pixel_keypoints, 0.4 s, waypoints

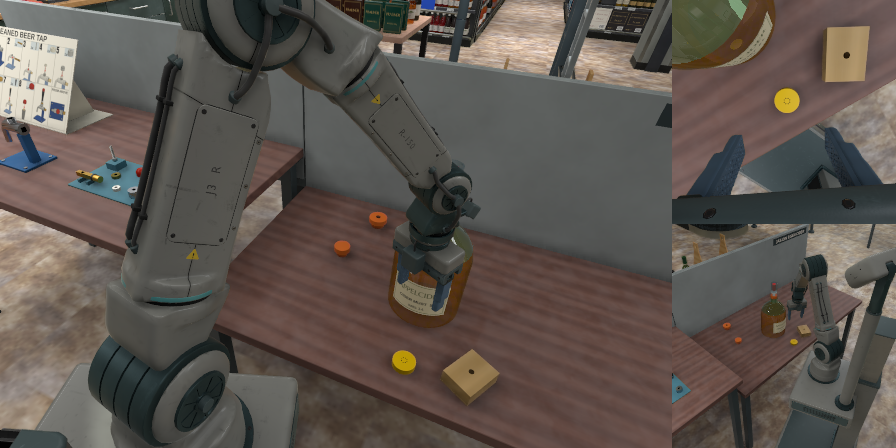R 150 117 724, 1 78 63, 63 49 -61, 71. Camera 741, 3 -80 -60

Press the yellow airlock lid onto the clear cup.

R578626639554662619585710625
